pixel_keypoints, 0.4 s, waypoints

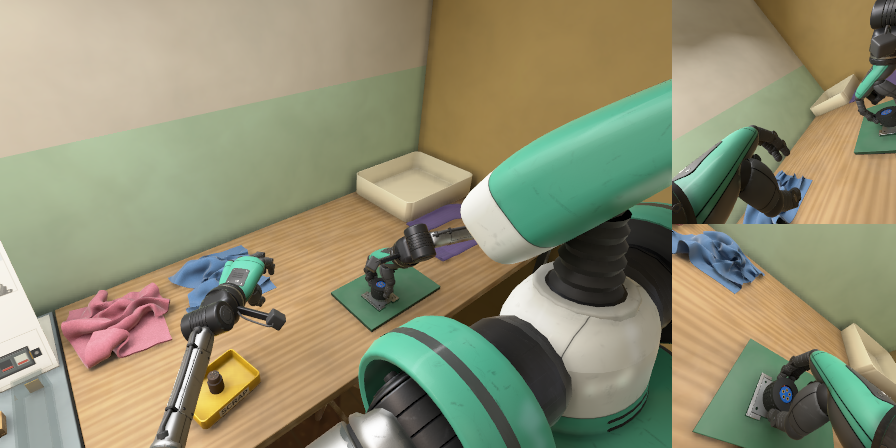R 109 156 991, 2 83 55, -50 -47 73, 39, tips 15 20 124, 24 74 125, 6 75 125, -10 43 56, -22 42 51. L -151 127 838, 10 36 93, -13 93 -35, 46, tips 15 -16 124, 24 -77 125, 6 -77 125, -10 -40 66, -22 -39 59. Base. Camera 1530, -2 -83 -55

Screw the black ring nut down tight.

R544537502541603507545585498t501520495i498490498m501489497r500500499l501499500 L410567501424614499430564502t500501500m500499500r500500500l501500500 B500500500
